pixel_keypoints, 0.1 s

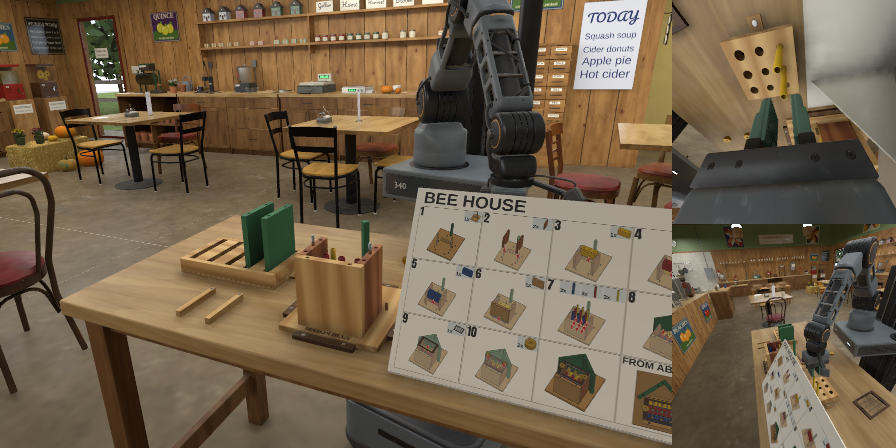R 302 28 832, 3 94 33, -42 31 -85, 20. Base. Camera 468, -3 -94 -33

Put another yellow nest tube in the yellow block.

R675427501669519501667531501 B500500500
